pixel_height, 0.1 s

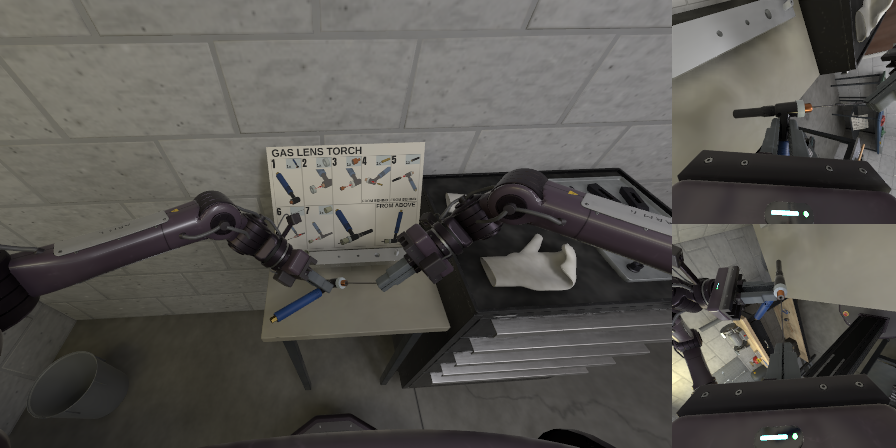R 94 465 254, -76 56 -32, 63 76 -17, 1. L -27 547 291, 70 69 -17, 56 -68 -48, 13. Base. Camera 651, 0 75 66, 100 0 0

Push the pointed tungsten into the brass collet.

R374282172500500500499 L323285105500500500488 B500500500
